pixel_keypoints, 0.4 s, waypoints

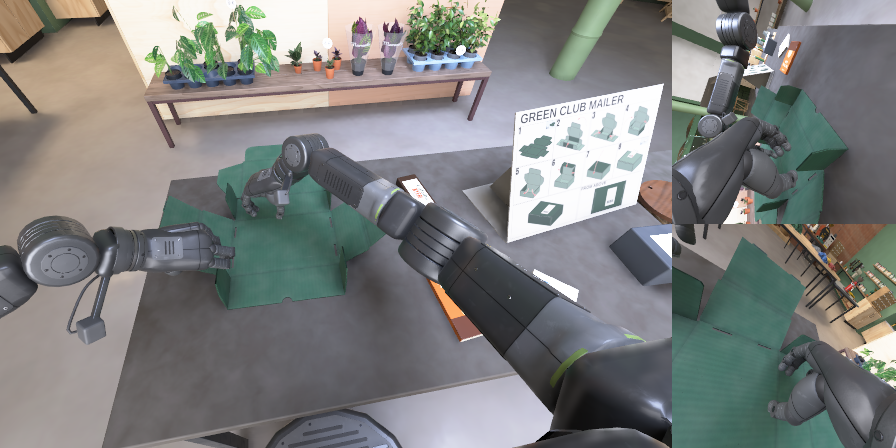R -169 -28 739, -3 60 80, -98 -19 10, 46, tips 15 17 125, 24 77 125, 7 78 126, -10 40 66, -22 39 60. L -232 72 561, 1 21 98, -99 16 -3, 29, tips 15 -25 124, 23 -69 125, 6 -69 125, -10 -40 66, -21 -39 60. Base. Head -10 48. Camera 596, 1 -64 -77

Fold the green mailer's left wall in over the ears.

R423448543442500539421494537t500500500i501500501m500499500r500500500l500500500 L341547498361561498390554499t500501500i500499500m500499500r500500500l500500500 B500500500
